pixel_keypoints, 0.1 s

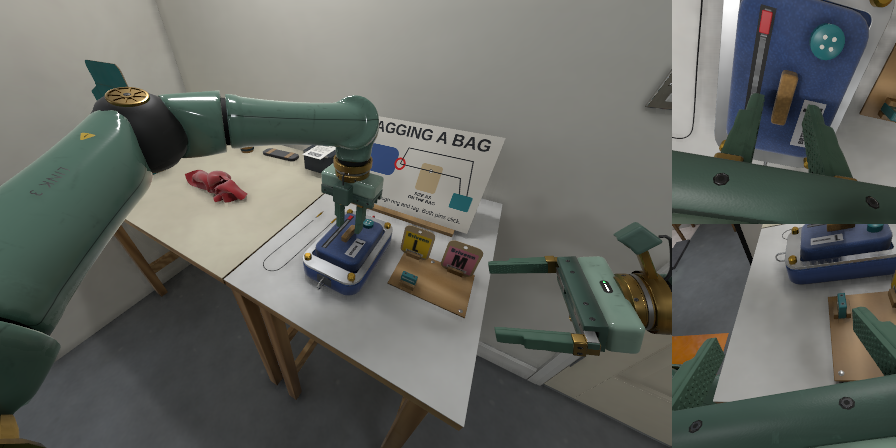R 239 106 366, -85 12 52, 36 -59 72, 110. L 29 -1 548, -1 77 64, 86 33 -39, 34. Base. Head 23 39. Camera 448, 0 -77 -63

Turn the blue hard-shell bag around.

R781612498 L515432513524510512502498511
